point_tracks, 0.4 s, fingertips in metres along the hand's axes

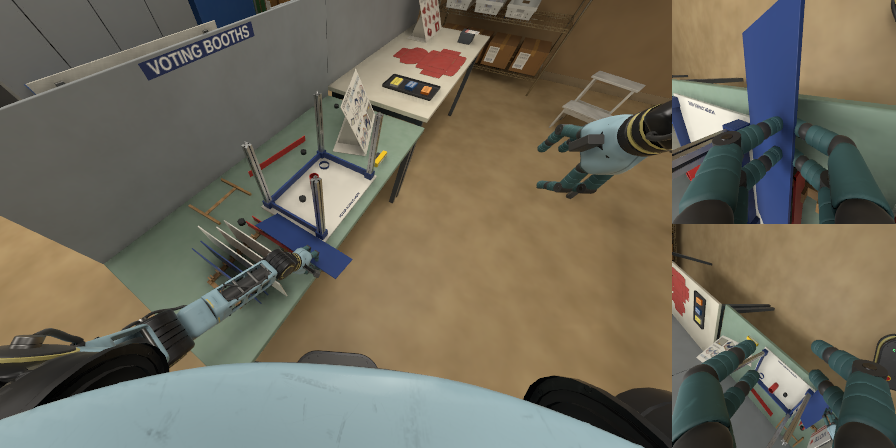R 425 -113 435, 11 4 99, -6 100 -4, 56, tips 19 -37 131, 19 36 131, -19 36 131, -19 -36 131. L -93 133 848, 31 8 95, -46 89 7, 0, tips 19 9 129, 19 -8 130, -19 -8 130, -19 8 130. Base. Camera 840, 0 -56 -83
0: (627.4, 139.2, 0.316)
1: (554.4, 145.4, 0.436)
2: (553.6, 184.3, 0.434)
3 thumb: (0.019, -0.037, 0.131)
4 index: (0.019, 0.036, 0.131)
5 middle: (-0.019, 0.036, 0.131)
6 ring: (-0.019, -0.036, 0.131)
10: (295.2, 260.6, 0.734)
11: (309.1, 260.5, 0.848)
12: (311.5, 255.7, 0.847)
13 thumb: (0.019, 0.009, 0.129)
14 index: (0.019, -0.008, 0.130)
15 middle: (-0.019, -0.008, 0.130)
16 ring: (-0.019, 0.008, 0.130)
base: (0.000, 0.000, 0.000)

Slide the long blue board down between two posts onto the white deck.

0: (626.9, 139.0, 0.316)
1: (554.1, 145.2, 0.437)
2: (553.3, 184.3, 0.434)
4 index: (0.019, 0.037, 0.131)
5 middle: (-0.019, 0.037, 0.131)
6 ring: (-0.019, -0.037, 0.131)
10: (297.3, 251.0, 0.711)
11: (311.4, 252.2, 0.826)
12: (313.9, 247.5, 0.824)
13 thumb: (0.019, -0.015, 0.114)
14 index: (0.019, 0.028, 0.102)
15 middle: (-0.019, 0.029, 0.101)
16 ring: (-0.019, -0.028, 0.102)
